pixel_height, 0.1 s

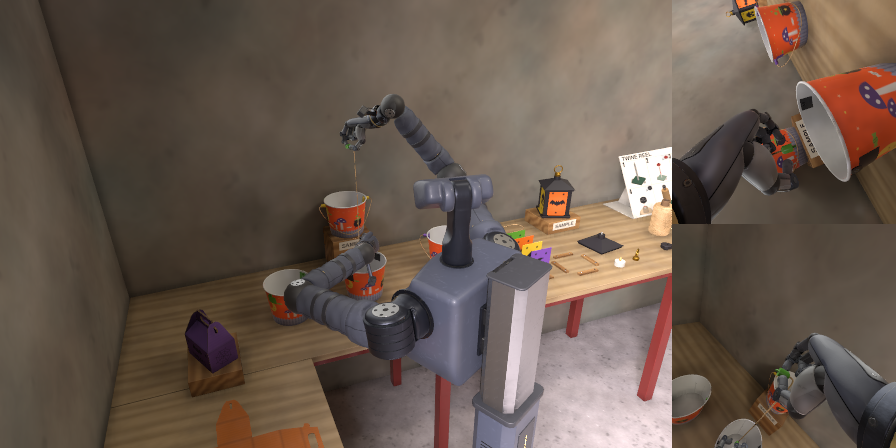R 8 470 1553, -35 93 9, -59 -30 75, 1, tips 18 34 106, 18 56 108, 6 45 63, -10 43 55, -22 42 50. L 23 857 1569, -52 39 76, -82 0 -57, 20, tips 17 -23 107, 17 -71 108, 6 -44 74, -10 -40 66, -21 -39 59. Base. Camera 1063, -3 43 90, 100 7 0

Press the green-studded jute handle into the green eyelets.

R347148593500500500499t501507497i501492496m500500500r499500500l500500500 L358248206500500500499t500500500m500500500r500500500l499500499 B500500500
